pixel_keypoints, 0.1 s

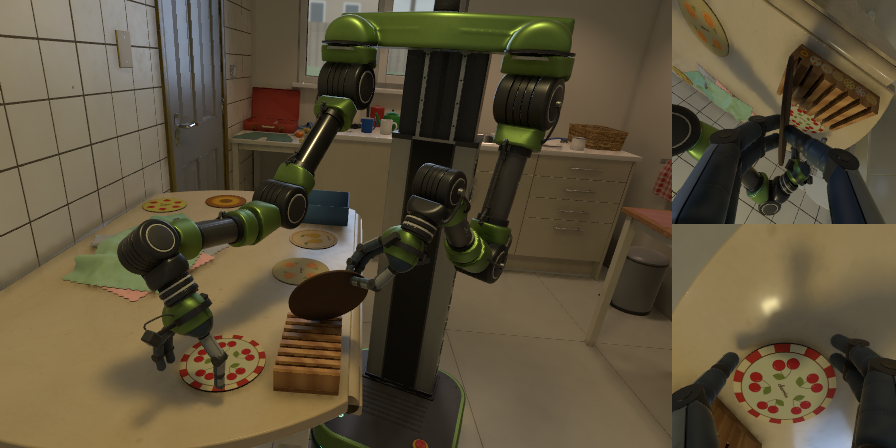R -257 259 735, -7 93 37, -92 -20 33, 101, tips 0 -59 146, 12 58 146, -12 58 147. L 38 103 803, -72 53 46, 14 75 -65, 0, tips 0 6 144, 12 -9 146, -12 -8 145. Base. Camera 1342, 6 -93 -36

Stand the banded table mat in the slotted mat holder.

R352630500383731501331701499t500500500i500500500m500499499 L557521461513587457510572466t500475485i500523488m500524486 B500500500
